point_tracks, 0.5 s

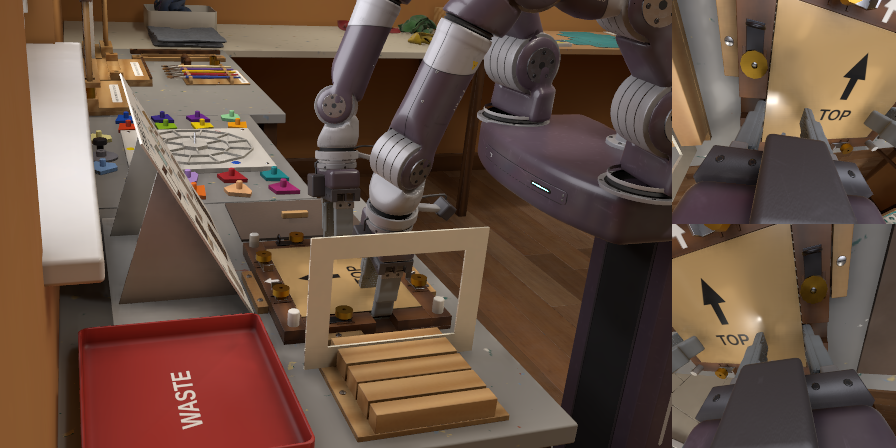R 2 30 1305, 1 99 16, -29 -15 94, 52. L 58 100 1139, -12 82 57, -27 -57 77, 51. Base. Camera 549, 6 -93 -37
0: (335.9, 168.6, 1.286)
1: (342.9, 245.0, 1.271)
2: (330.0, 237.5, 1.339)
10: (388.1, 224.3, 1.071)
11: (367.6, 276.7, 1.166)
12: (382.8, 308.5, 1.111)
base: (0.000, 0.000, 0.000)

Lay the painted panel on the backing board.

0: (331.9, 133.2, 1.299)
1: (339.1, 208.1, 1.283)
2: (326.7, 203.3, 1.349)
10: (380.6, 180.8, 1.088)
11: (360.9, 235.2, 1.184)
12: (375.0, 264.3, 1.131)
